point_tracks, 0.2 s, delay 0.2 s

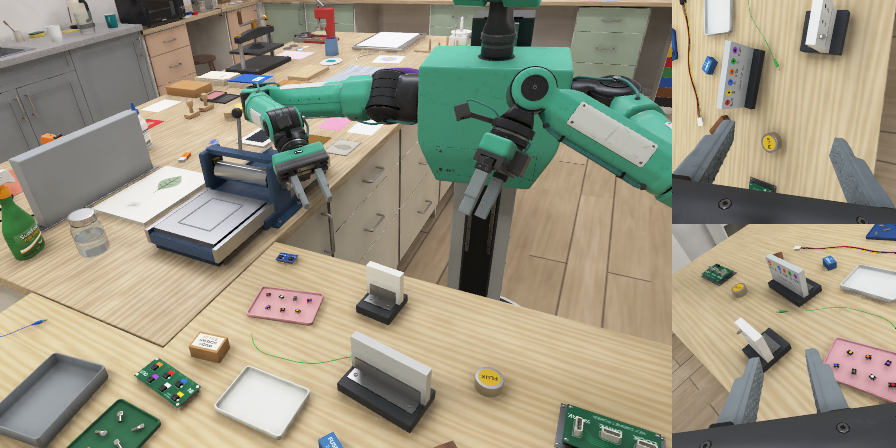R -40 -52 985, 37 82 -44, -93 31 -21, 38. L 237 -25 821, -38 91 18, 53 5 85, 85. Base. Camera 669, -6 -84 -54
0: (295.7, 153.1, 1.038)
1: (328.9, 193.3, 0.991)
2: (302.1, 201.9, 0.979)
10: (505.6, 142.0, 0.799)
11: (482.5, 210.4, 0.866)
12: (465.1, 205.6, 0.777)
base: (0.000, 0.000, 0.000)

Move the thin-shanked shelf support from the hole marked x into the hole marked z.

0: (297.5, 152.1, 1.036)
1: (330.7, 192.4, 0.990)
2: (303.9, 200.8, 0.978)
10: (508.4, 141.4, 0.799)
11: (484.7, 209.9, 0.865)
12: (467.7, 204.9, 0.776)
base: (0.001, 0.099, -0.094)
